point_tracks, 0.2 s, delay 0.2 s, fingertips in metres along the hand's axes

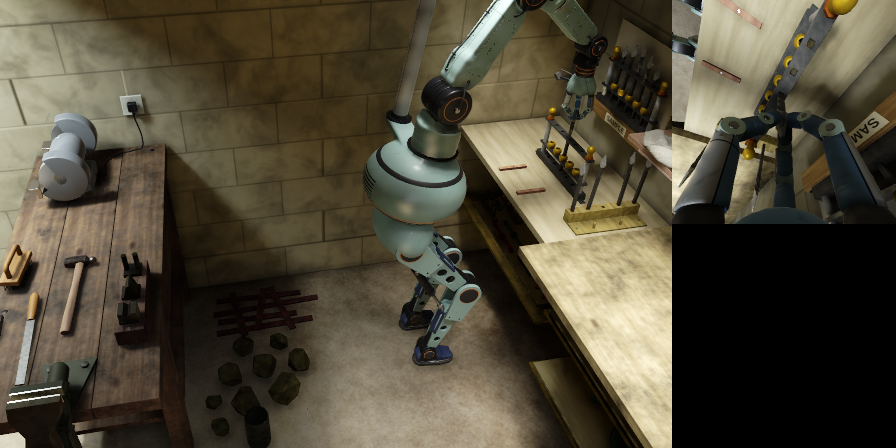R 807 -366 2112, 5 78 63, 98 -16 12, 5, tips 0 -12 146, 7 6 145, -8 6 145. Base. Camera 1963, 0 -79 -62
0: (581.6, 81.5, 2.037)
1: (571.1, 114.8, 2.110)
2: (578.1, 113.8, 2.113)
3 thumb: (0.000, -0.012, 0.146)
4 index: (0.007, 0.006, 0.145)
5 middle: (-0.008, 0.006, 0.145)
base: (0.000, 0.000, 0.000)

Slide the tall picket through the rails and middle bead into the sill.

0: (581.5, 81.8, 2.037)
1: (568.2, 115.5, 2.110)
2: (580.8, 113.6, 2.115)
3 thumb: (0.000, -0.023, 0.147)
4 index: (0.019, 0.011, 0.146)
5 middle: (-0.019, 0.011, 0.146)
